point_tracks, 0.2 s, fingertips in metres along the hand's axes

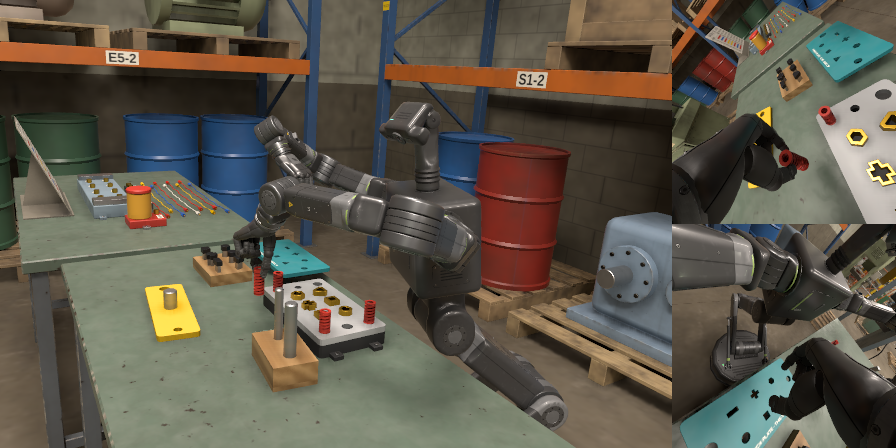R -111 -74 1659, -5 96 27, 85 19 -50, 27, tips 15 17 124, 16 76 126, 6 43 74, -10 40 66, -21 39 60. L -176 103 1262, -6 96 27, 62 24 -74, 10, tips 15 -28 124, 15 -62 126, 6 -45 62, -10 -42 56, -22 -42 51. Base. Camera 589, 5 -96 -27
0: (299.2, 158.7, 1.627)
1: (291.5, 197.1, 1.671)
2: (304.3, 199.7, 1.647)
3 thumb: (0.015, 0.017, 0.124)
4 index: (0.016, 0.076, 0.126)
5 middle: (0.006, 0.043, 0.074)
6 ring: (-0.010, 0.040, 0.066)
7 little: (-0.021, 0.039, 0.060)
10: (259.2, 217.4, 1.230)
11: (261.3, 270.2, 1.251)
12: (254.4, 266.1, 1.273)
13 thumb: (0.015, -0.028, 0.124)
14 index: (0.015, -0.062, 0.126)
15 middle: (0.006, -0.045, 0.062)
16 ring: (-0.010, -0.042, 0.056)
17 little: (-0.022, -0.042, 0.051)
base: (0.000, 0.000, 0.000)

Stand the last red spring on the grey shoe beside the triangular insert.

0: (299.1, 158.7, 1.627)
1: (291.4, 197.1, 1.671)
2: (304.3, 199.7, 1.647)
5 middle: (0.006, 0.044, 0.074)
7 little: (-0.021, 0.039, 0.059)
10: (278.5, 212.6, 1.279)
11: (278.7, 262.9, 1.303)
12: (275.7, 260.1, 1.320)
13 thumb: (0.017, -0.043, 0.120)
14 index: (0.018, -0.046, 0.121)
15 middle: (0.006, -0.044, 0.063)
16 ring: (-0.011, -0.042, 0.056)
